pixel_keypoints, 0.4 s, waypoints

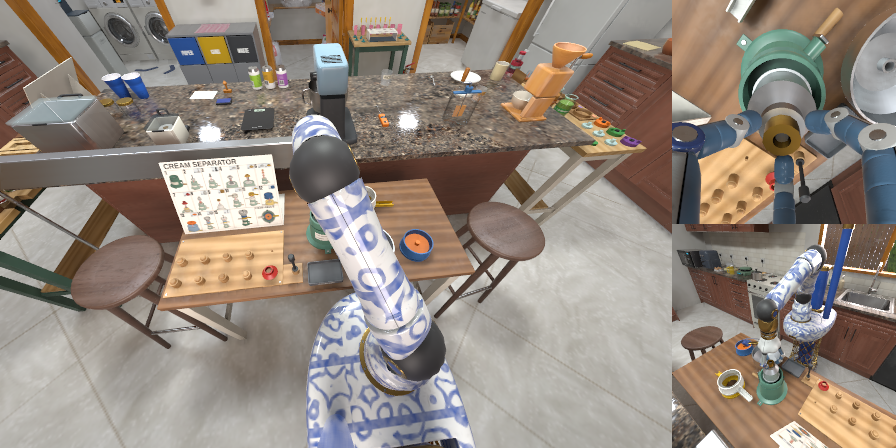R -43 -93 791, 1 59 81, 31 77 -57, 42, tips 0 -29 146, 25 14 146, -25 15 147. Base. Head -6 54. Camera 801, 0 -59 -81

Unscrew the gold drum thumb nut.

R485420500486454490489465510t500507500i493497500m508495499 B500500500
